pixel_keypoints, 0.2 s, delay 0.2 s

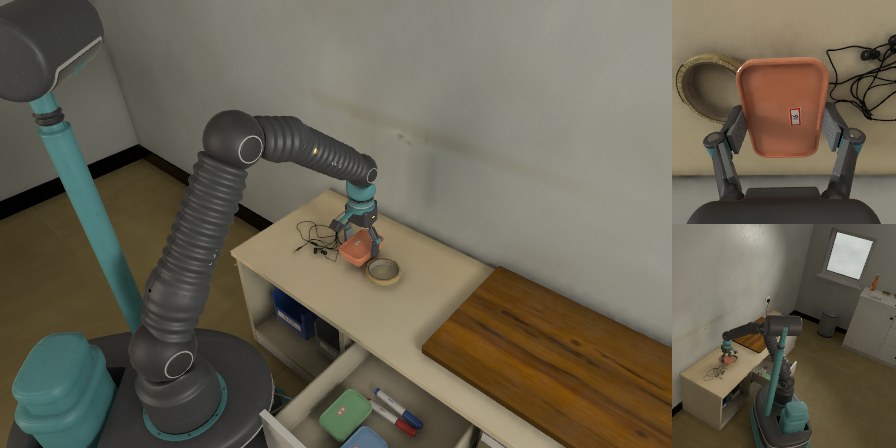R 68 57 1283, 4 79 61, -75 -37 54, 77. Camera 1282, -4 -79 -61

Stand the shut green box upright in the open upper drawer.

R524477501538541503512522500
